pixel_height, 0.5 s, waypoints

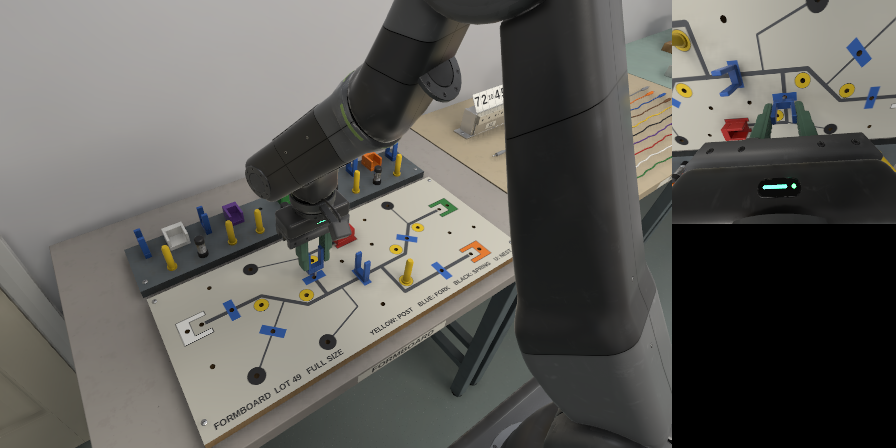R -30 538 479, 0 100 0, -83 0 -55, 31. Base. Camera 591, 1 69 72, 100 -2 0

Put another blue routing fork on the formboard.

R313262041500500500469 B500500500
